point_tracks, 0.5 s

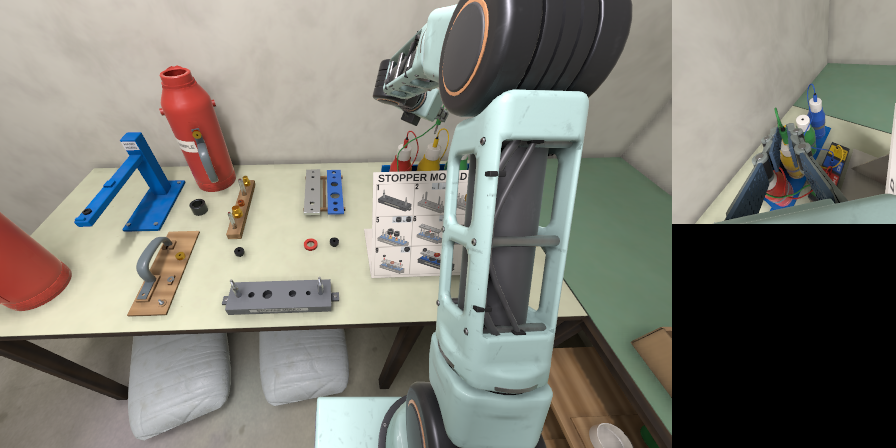R 278 -297 751, 60 -10 79, 71 51 -48, 13. Base. Head 0 47. Camera 693, 0 -68 -73
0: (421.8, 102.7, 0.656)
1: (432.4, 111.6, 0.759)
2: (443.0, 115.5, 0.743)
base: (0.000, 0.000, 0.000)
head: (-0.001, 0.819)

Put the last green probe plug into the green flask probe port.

0: (452.8, 115.4, 0.715)
1: (462.8, 118.3, 0.809)
2: (469.4, 120.6, 0.800)
